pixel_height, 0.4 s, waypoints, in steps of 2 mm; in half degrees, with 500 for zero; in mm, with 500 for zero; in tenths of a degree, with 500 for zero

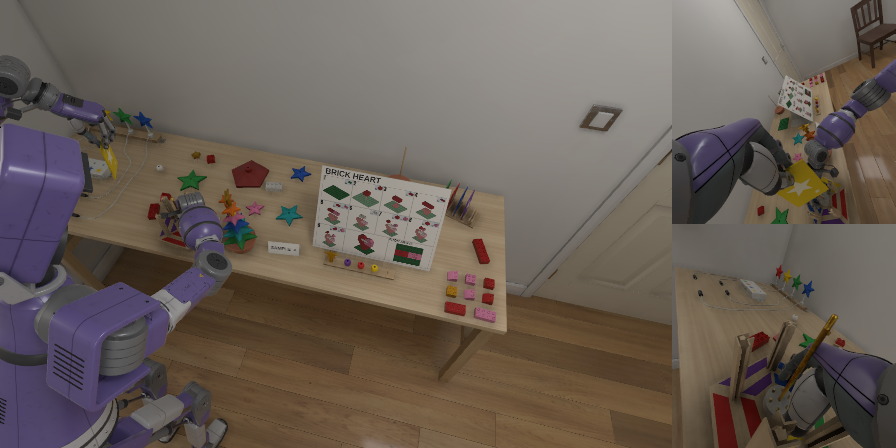R -527 1120 830, -20 97 -10, -40 1 92, 54, tips 15 12 125, 24 81 126, 7 81 125, -10 40 66. L -592 688 761, 0 100 0, -97 0 -25, 0, tips 15 -39 124, 24 -53 126, 6 -53 125, -10 -43 55. Base. Camera 1909, 1 80 59, 100 -2 0

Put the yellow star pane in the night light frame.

R171194470501499500501t500500500i500500500m500500500r500500500 L108146602500509500500t501490497i499505498m500505498r500500500 B500500500
